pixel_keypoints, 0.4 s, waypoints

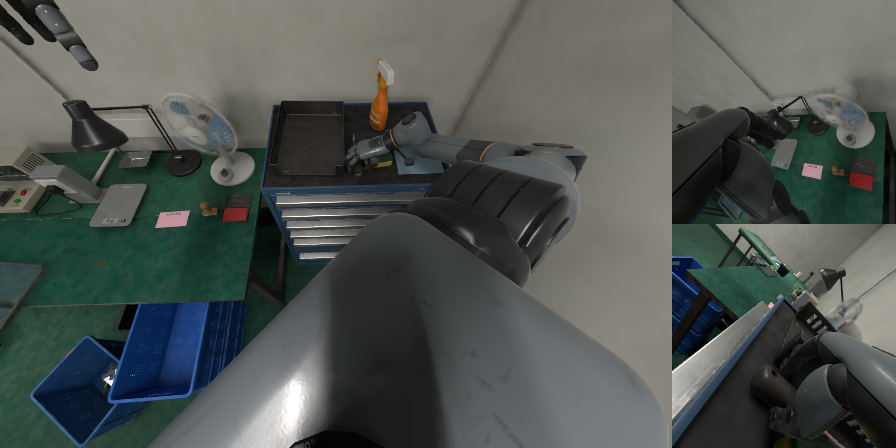R 84 -198 799, -21 36 91, -98 -6 -20, 31, tips 16 29 123, 26 76 124, 6 76 124, -15 72 121. L -340 -231 283, 0 47 88, 73 60 -32, 96, tips 17 13 122, 29 -106 123, 6 -107 125, -18 -107 121. Camera 1592, 0 -47 -88

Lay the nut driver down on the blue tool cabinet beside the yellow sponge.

R534383502530418503515415500t500495500i500505500m500505500r500503500 L106074500
